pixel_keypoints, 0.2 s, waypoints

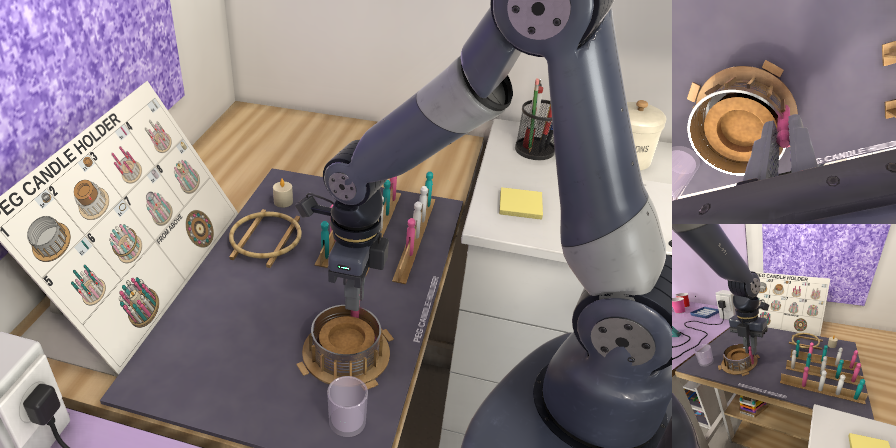R 28 111 999, 1 79 61, 29 -58 76, 13. Base. Camera 1567, -1 -80 -60

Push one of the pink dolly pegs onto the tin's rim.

R518517501514625496521594506 B500500500
